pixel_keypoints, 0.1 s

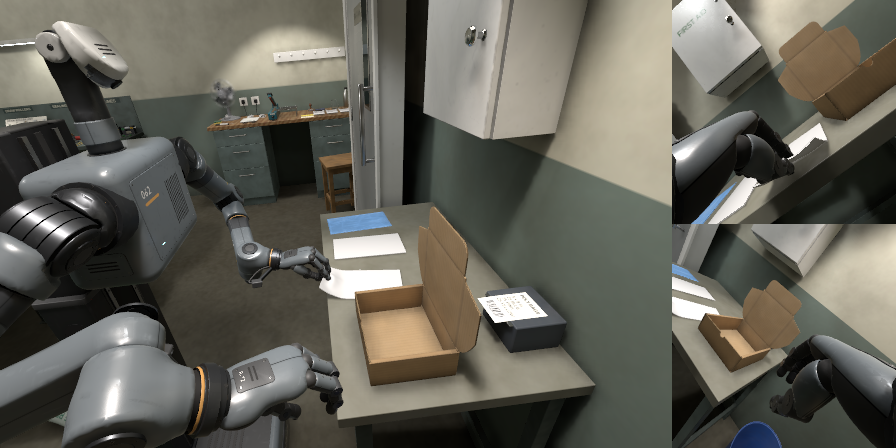R -40 235 417, 38 73 57, 80 -57 19, 28, tips 16 25 124, 26 69 125, 6 69 124, -15 70 121. L -34 153 903, 72 61 35, -70 64 32, 0, tips 16 -40 124, 24 -54 126, 6 -52 125, -13 -40 64. Base. Camera 589, -8 -88 -47

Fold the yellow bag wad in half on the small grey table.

R424692500454776499485738501t500500500i500500500m500500500r500500500 L465521482489566483495560482t502485495i499510497m500505497r500500497 B500500500
